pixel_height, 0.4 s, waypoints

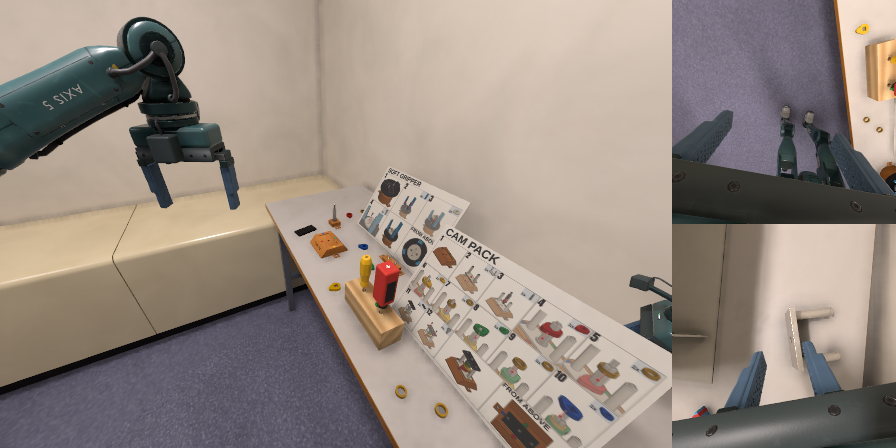R 604 495 321, -25 92 29, 73 -2 69, 42. L -234 178 377, 0 100 0, 100 0 -5, 110. Base. Head 3 31. Camera 596, 0 51 86, 100 0 0

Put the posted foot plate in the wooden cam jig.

R610346084504508504500 L198200418
